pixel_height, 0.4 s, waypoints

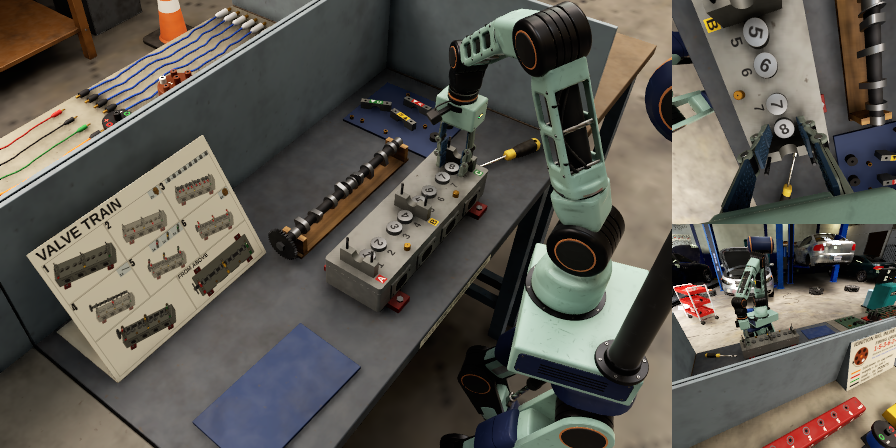R 270 1025 1194, 0 100 -1, -80 1 60, 46. Base. Camera 1140, 0 72 70, 100 0 0

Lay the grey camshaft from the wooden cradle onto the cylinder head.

R452156132 B500500500
